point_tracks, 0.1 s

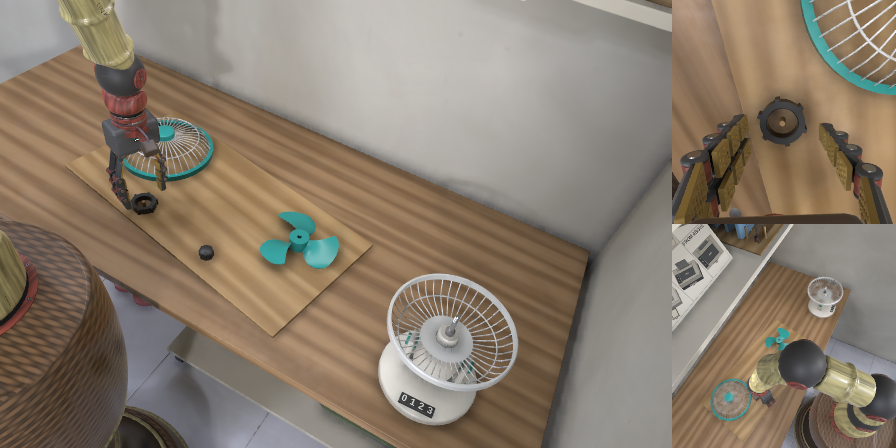R -411 -74 1118, -12 69 72, 74 -41 53, 72. Camera 866, 12 -68 -72
0: (133.2, 143.4, 1.032)
1: (120.9, 196.7, 1.094)
2: (161.5, 180.3, 1.142)

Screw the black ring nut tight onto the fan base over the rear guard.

0: (132.8, 144.4, 1.034)
1: (120.8, 197.8, 1.095)
2: (161.0, 181.0, 1.144)
